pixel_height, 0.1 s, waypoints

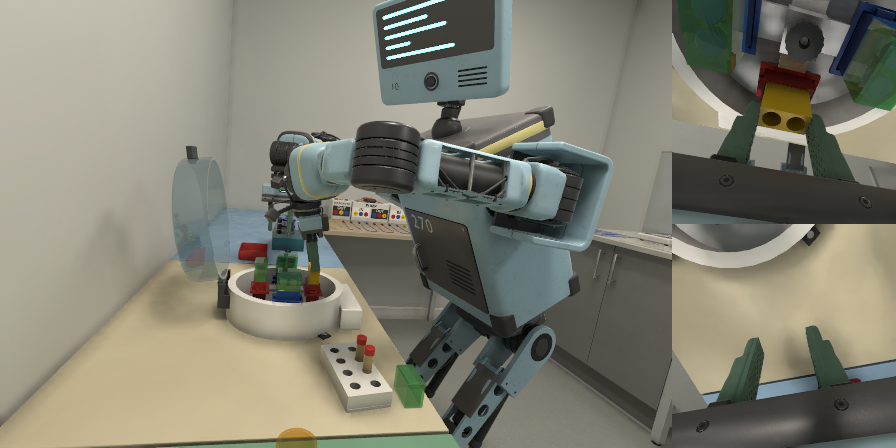R -144 195 990, 0 100 0, -98 0 -17, 41. L -29 238 808, 21 98 4, -18 0 98, 44. Base. Camera 366, 2 17 99, 99 -10 0

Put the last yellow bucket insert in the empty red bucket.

R278226171 L313269110500500499490 B500500500
